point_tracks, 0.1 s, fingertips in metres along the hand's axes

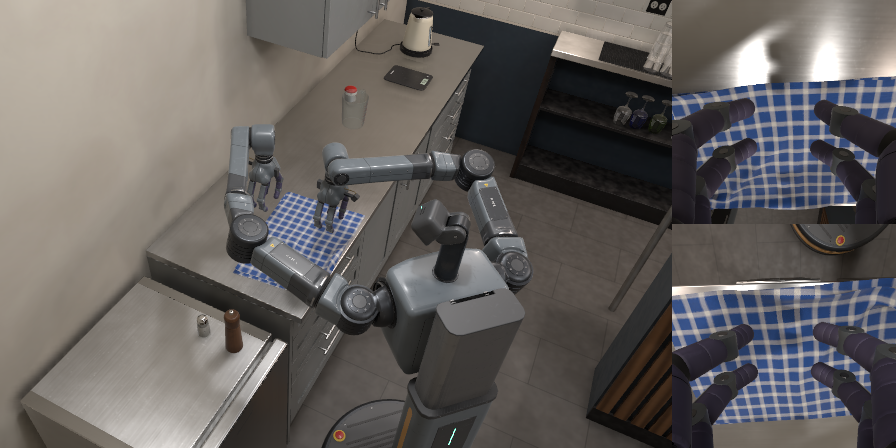R -18 -14 2027, -7 72 69, -44 60 -67, 56, tips 22 -37 176, 22 37 176, -22 37 176, -22 -38 176. L -249 -87 2081, -6 72 69, 43 -60 67, 56, tips 22 37 176, 22 -37 176, -22 -37 176, -22 38 176. Camera 2449, 7 -72 -69
0: (331.8, 192.4, 1.944)
1: (334.4, 212.3, 2.052)
2: (324.6, 225.6, 2.002)
3 thumb: (0.022, -0.037, 0.176)
4 index: (0.022, 0.037, 0.176)
5 middle: (-0.022, 0.037, 0.176)
6 ring: (-0.022, -0.038, 0.176)
10: (263.5, 171.4, 1.998)
11: (269.7, 192.0, 2.106)
12: (258.6, 204.4, 2.055)
13 thumb: (0.022, 0.037, 0.176)
14 index: (0.022, -0.037, 0.176)
15 middle: (-0.022, -0.037, 0.176)
16 ring: (-0.022, 0.038, 0.176)

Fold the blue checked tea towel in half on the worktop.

0: (331.7, 192.4, 1.944)
1: (334.4, 212.3, 2.053)
2: (324.6, 225.6, 2.002)
3 thumb: (0.022, -0.038, 0.176)
4 index: (0.022, 0.038, 0.176)
10: (263.0, 172.6, 1.997)
11: (268.2, 193.6, 2.103)
12: (259.0, 205.0, 2.056)
13 thumb: (0.022, 0.032, 0.175)
14 index: (0.022, -0.030, 0.175)
15 middle: (-0.022, -0.030, 0.175)
16 ring: (-0.022, 0.031, 0.175)
